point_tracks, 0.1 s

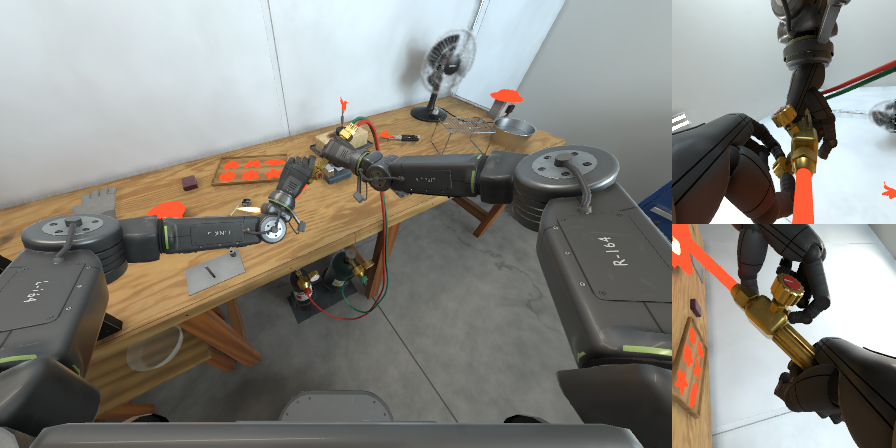R -26 -194 641, -32 -26 91, -81 -42 -41, 0, tips 19 54 91, 17 37 54, 4 35 54, -8 31 49, -18 30 46. L -80 -162 594, 7 -70 71, -58 55 60, 7, tips 14 -26 89, 15 -55 91, 5 -38 53, -8 -36 47, -18 -35 43. Base. Head 0 49. Camera 1357, 0 -66 -75
0: (340.3, 154.5, 0.531)
1: (328.7, 157.1, 0.645)
2: (322.9, 153.3, 0.636)
3: (0.019, 0.054, 0.091)
4: (0.017, 0.037, 0.054)
5: (0.004, 0.035, 0.054)
6: (-0.008, 0.031, 0.049)
7: (-0.018, 0.030, 0.046)
10: (296.3, 189.0, 0.509)
11: (302.4, 165.6, 0.602)
12: (307.6, 158.2, 0.586)
13: (0.014, -0.026, 0.089)
14: (0.015, -0.055, 0.091)
15: (0.005, -0.038, 0.053)
16: (-0.008, -0.036, 0.047)
17: (-0.018, -0.035, 0.043)
base: (0.000, 0.000, 0.000)
head: (0.001, 0.849)

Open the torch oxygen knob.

0: (339.2, 154.6, 0.531)
1: (328.1, 157.6, 0.644)
2: (322.2, 153.8, 0.636)
3: (0.020, 0.064, 0.083)
4: (0.017, 0.038, 0.052)
5: (0.004, 0.036, 0.053)
6: (-0.009, 0.035, 0.048)
7: (-0.017, 0.032, 0.044)
10: (297.4, 187.1, 0.505)
11: (304.3, 162.7, 0.595)
12: (308.1, 157.3, 0.583)
13: (0.017, -0.046, 0.078)
14: (0.019, -0.036, 0.079)
16: (-0.009, -0.035, 0.048)
